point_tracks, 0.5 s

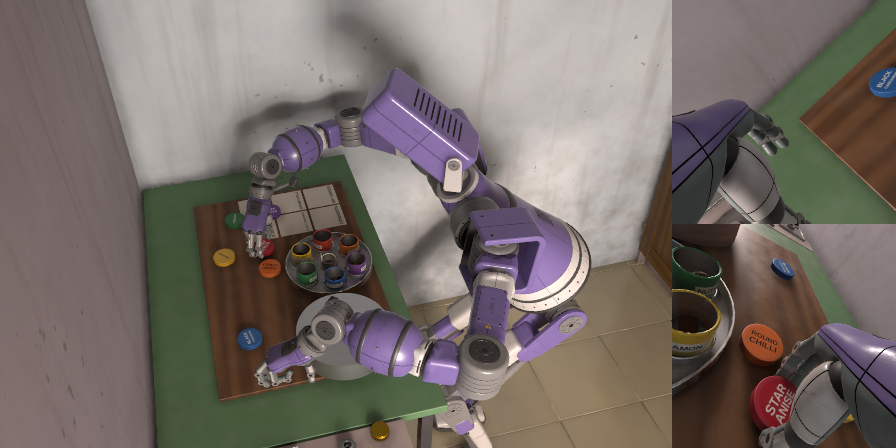R -200 58 2003, 4 74 67, -33 64 -69, 52, tips 15 12 124, 24 80 126, 6 79 125, -10 40 60. L -101 328 1563, 5 74 67, 100 -4 -3, 79, tips 15 1 125, 24 -93 126, 6 -94 126, -10 -40 66. Base. Camera 1396, -5 -75 -67
0: (256.7, 211.2, 1.923)
1: (267.0, 235.8, 2.028)
2: (256.5, 253.2, 1.978)
3: (0.015, 0.012, 0.124)
4: (0.024, 0.080, 0.126)
5: (0.006, 0.079, 0.125)
6: (-0.010, 0.040, 0.060)
10: (282.2, 341.2, 1.483)
11: (311.0, 376.2, 1.562)
12: (264.6, 378.0, 1.565)
13: (0.015, 0.001, 0.125)
14: (0.024, -0.093, 0.126)
15: (0.006, -0.094, 0.126)
16: (-0.010, -0.040, 0.066)
base: (0.000, 0.000, 0.000)

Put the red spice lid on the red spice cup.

0: (269.9, 195.2, 1.873)
1: (277.7, 220.1, 1.978)
2: (273.1, 235.4, 1.940)
3: (0.016, 0.028, 0.122)
4: (0.023, 0.072, 0.125)
5: (0.006, 0.072, 0.124)
6: (-0.010, 0.042, 0.057)
10: (282.3, 341.2, 1.483)
11: (311.1, 376.1, 1.562)
12: (264.7, 377.9, 1.564)
